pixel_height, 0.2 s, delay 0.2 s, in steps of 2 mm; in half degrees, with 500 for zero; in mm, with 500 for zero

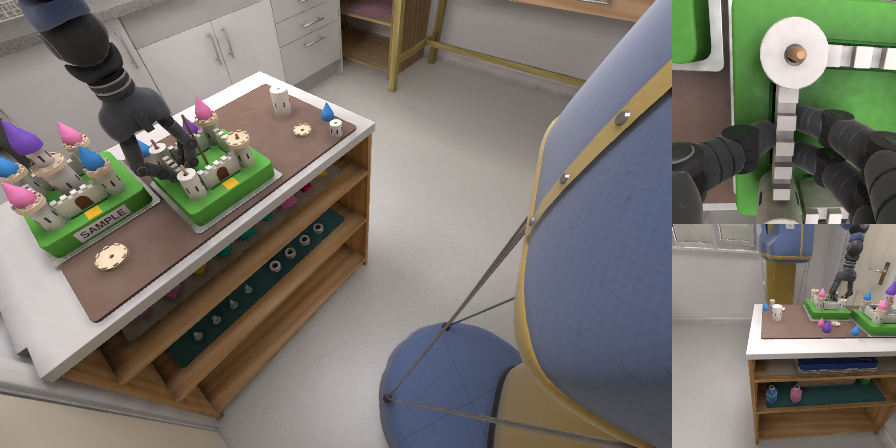R -368 414 486, 4 100 6, 69 -7 72, 8, tips 0 -16 176, 15 14 178, -15 14 178. Camera 1305, -5 79 61, 100 6 0

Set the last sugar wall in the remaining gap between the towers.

R175168445500500500506t500498500i500503500m500503500
